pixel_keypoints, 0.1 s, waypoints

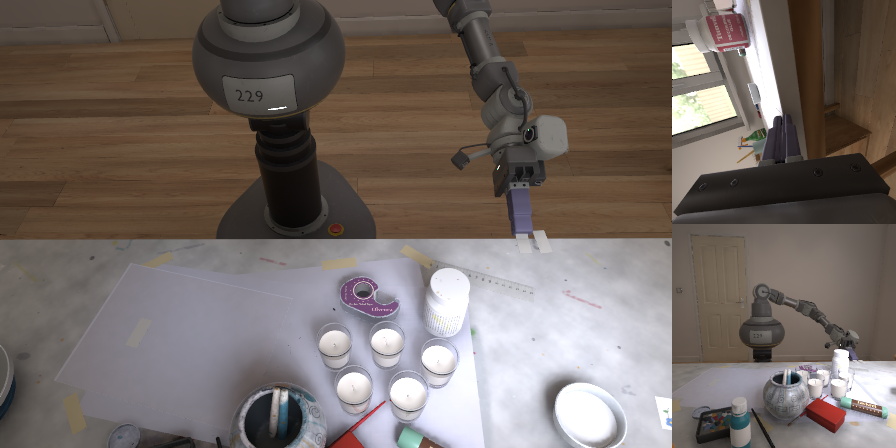R 301 5 800, -1 94 -34, 6 34 94, 0. Camera 637, -5 -64 -77

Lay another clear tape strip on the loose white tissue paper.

R676404499685499498680506504
